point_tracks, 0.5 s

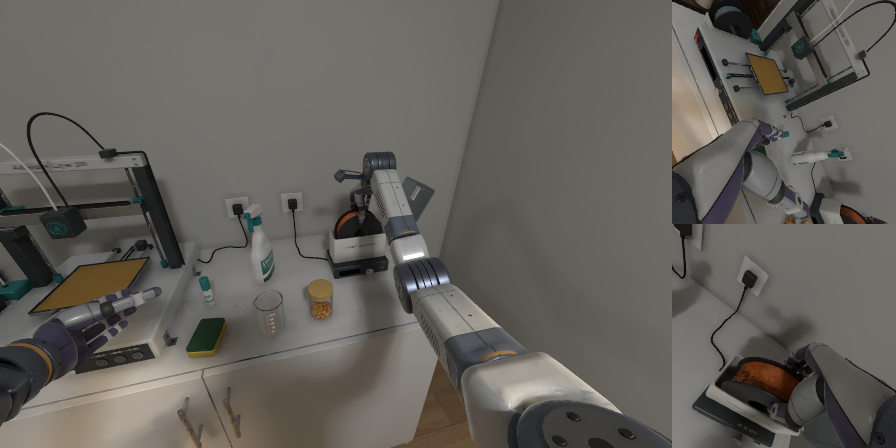R 72 -26 826, 0 89 47, -25 -45 86, 44, tips 15 18 124, 21 77 125, 4 77 125, -13 77 121, -27 77 109. L -330 118 412, 47 -27 84, 82 -20 -53, 96, tips 15 12 123, 21 -106 124, 4 -106 125, -13 -107 122, -28 -104 102. Base. Camera 571, 0 -88 -47
0: (358.3, 180.4, 0.770)
1: (360.0, 219.4, 0.799)
2: (353.8, 211.2, 0.854)
3: (0.015, 0.018, 0.124)
4: (0.021, 0.077, 0.125)
5: (0.004, 0.077, 0.125)
6: (-0.013, 0.077, 0.121)
7: (-0.027, 0.077, 0.109)
10: (26.7, 343.1, 0.312)
11: (151.2, 292.3, 0.381)
12: (123.2, 296.0, 0.443)
13: (0.015, 0.012, 0.123)
14: (0.021, -0.106, 0.124)
15: (0.004, -0.106, 0.125)
16: (-0.013, -0.107, 0.122)
17: (-0.028, -0.104, 0.102)
base: (0.000, 0.000, 0.000)

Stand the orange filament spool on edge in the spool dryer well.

0: (357.9, 183.3, 0.774)
1: (358.8, 221.0, 0.809)
2: (354.1, 214.6, 0.851)
3: (0.016, 0.049, 0.115)
4: (0.020, 0.060, 0.122)
5: (0.004, 0.067, 0.123)
6: (-0.012, 0.074, 0.121)
7: (-0.027, 0.077, 0.110)
10: (25.6, 343.8, 0.310)
11: (150.6, 292.6, 0.380)
12: (122.6, 296.2, 0.442)
